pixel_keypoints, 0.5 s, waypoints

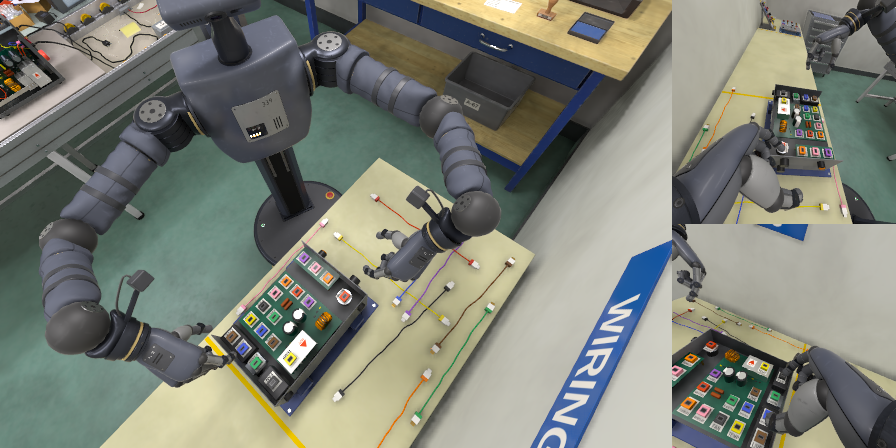R -227 229 595, 30 16 94, 75 56 -34, 40, tips 15 9 125, 15 84 125, 6 44 74, -10 40 66, -22 39 59. L 81 60 647, -47 -7 88, 38 -91 13, 40, tips 15 -9 125, 15 -84 125, 6 -44 74, -10 -40 66, -21 -39 60. Base. Camera 862, -8 -43 -90

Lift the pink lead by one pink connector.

R332697500374661498391690501t499500500i500500500m500500499r500500499l501500499 L577561502543527499532561501t499500500i500500500m500500499r500500500l501500499 B500500500
